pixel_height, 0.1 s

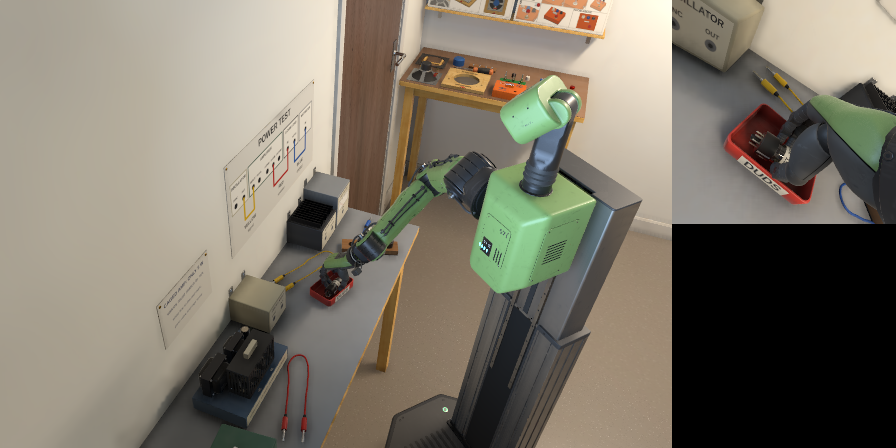R 52 1275 1287, 1 100 0, -87 1 49, 27, tips 16 26 124, 23 69 125, 6 67 124, -10 42 56. Base. Camera 1300, 3 63 78, 100 -4 0

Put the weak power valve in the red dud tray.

R333283027500500500507t500495501i500500500m500505501r500500500 B500500500
